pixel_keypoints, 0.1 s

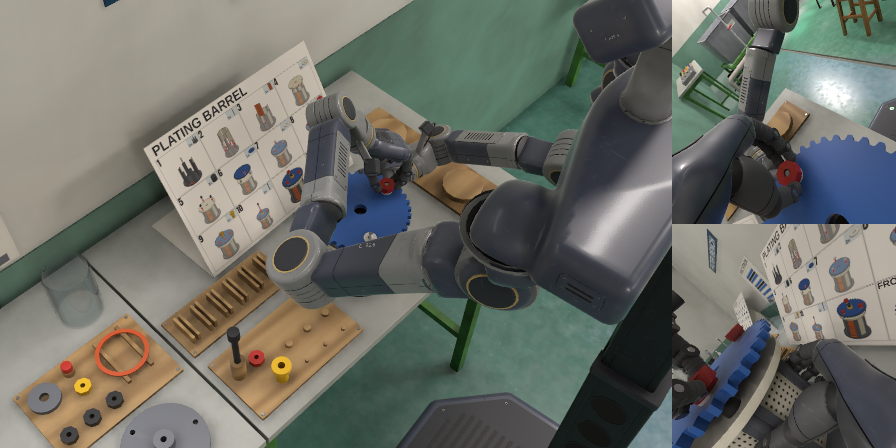R 56 -24 1608, -25 84 -49, -97 -21 14, 86, tips 15 -8 124, 21 93 125, 4 94 126, -13 94 122, -28 91 108. L 97 -77 1532, -3 62 79, -91 31 -28, 22, tips 16 -28 124, 25 -64 125, 6 -66 125, -10 -41 57, -22 -41 52. Base. Camera 1331, 2 -62 -78

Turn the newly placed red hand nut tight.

R541408500549488501505473499t501528503i499482501m500493500r500495501l500500501 L554371500543438504557438496t500483495i498511497m500509497r499499499l500499499 B500500500
